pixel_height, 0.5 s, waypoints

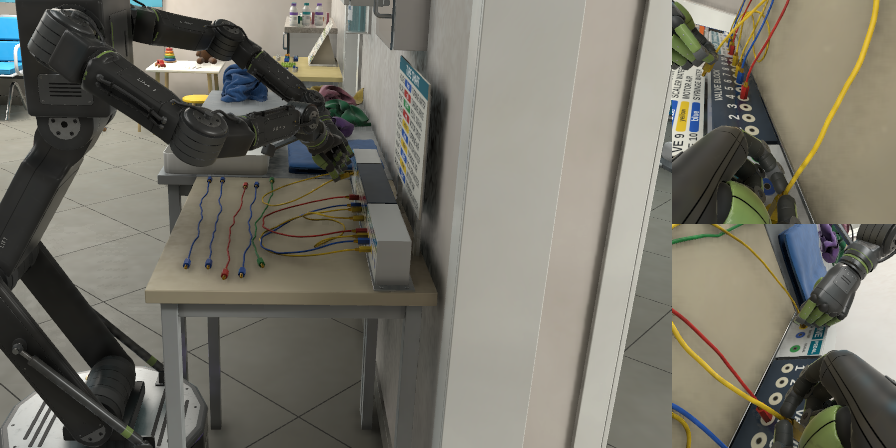R 25 506 1683, 55 83 2, -4 1 100, 0, tips 17 38 106, 19 55 108, 7 44 67, -10 42 60, -21 41 54. L 45 564 1926, 57 82 2, -2 -1 100, 0, tips 20 -37 106, 20 -55 107, 7 -45 63, -11 -43 56, -22 -42 51. Base. Camera 597, 1 34 94, 100 -3 0

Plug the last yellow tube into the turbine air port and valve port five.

R340181089500500500500t500502499i500498499m500500500r500500500l500500500 L343174034500498498500t499492497i501508497m500500501r501500501l501500500 B501500499
